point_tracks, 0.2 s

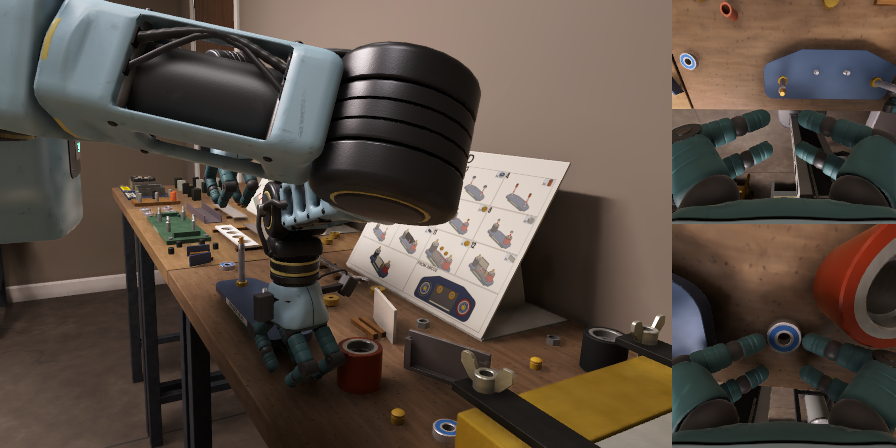R -53 197 661, -2 98 21, 58 18 -79, 31, tips 19 -24 109, 19 24 109, -19 23 109, -19 -23 109. L -176 -25 874, -2 98 21, 47 19 -86, 23, tips 19 20 109, 19 -20 109, -19 -19 108, -19 19 109. Base. Camera 334, 3 -98 -21
0: (293.9, 288.9, 0.635)
1: (283.2, 370.8, 0.681)
2: (304.3, 387.9, 0.640)
3: (0.019, -0.024, 0.109)
4: (0.019, 0.024, 0.109)
5: (-0.019, 0.023, 0.109)
6: (-0.019, -0.023, 0.109)
10: (228.2, 135.7, 0.849)
11: (233.6, 210.6, 0.856)
12: (226.0, 206.2, 0.893)
13: (0.019, 0.020, 0.109)
14: (0.019, -0.020, 0.109)
15: (-0.019, -0.019, 0.108)
16: (-0.019, 0.019, 0.109)
base: (0.000, 0.000, 0.000)

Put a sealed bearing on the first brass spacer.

0: (293.9, 288.8, 0.635)
1: (286.5, 373.5, 0.674)
2: (300.6, 384.9, 0.647)
3: (0.019, -0.017, 0.109)
4: (0.019, 0.017, 0.109)
5: (-0.019, 0.016, 0.109)
6: (-0.019, -0.016, 0.109)
15: (-0.019, -0.019, 0.109)
